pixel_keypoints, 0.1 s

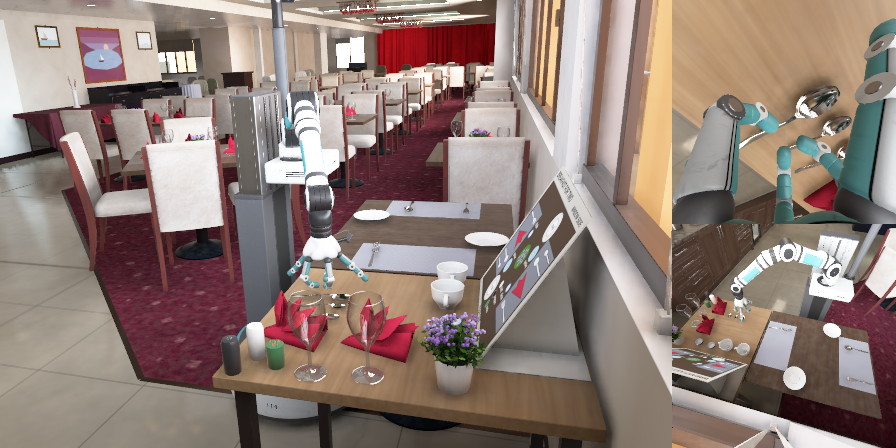R -35 172 1512, 4 95 30, -27 30 -91, 30, tips 0 -23 132, 113 -36 129, 14 18 133, -14 19 133, -112 -36 130. Base. Camera 659, -4 -95 -30

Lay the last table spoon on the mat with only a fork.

R485543505490595507484608502i500500499m500500500r500500500l498499498 B500500500
